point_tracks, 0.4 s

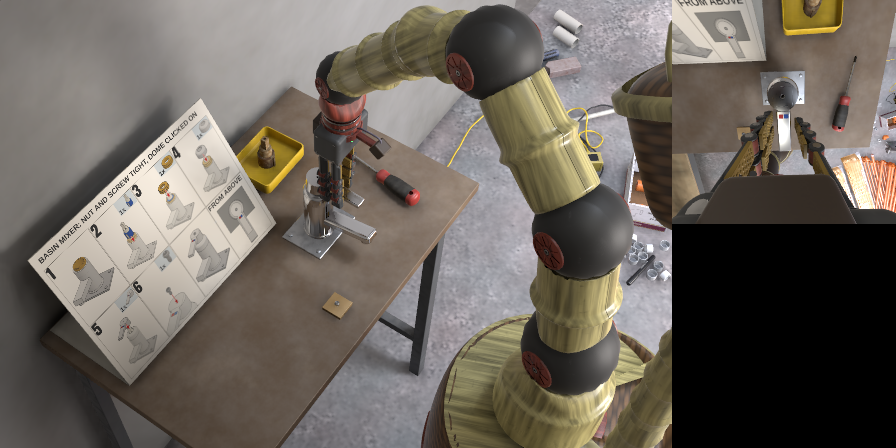R 6 -67 1683, -2 57 82, 57 -67 48, 34. Base. Camera 1493, 0 -58 -81
0: (339.6, 142.3, 1.585)
1: (329.5, 195.6, 1.670)
2: (346.8, 175.7, 1.696)
base: (0.000, 0.000, 0.000)

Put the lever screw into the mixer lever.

0: (339.5, 137.7, 1.575)
1: (332.0, 188.6, 1.664)
2: (344.3, 174.5, 1.682)
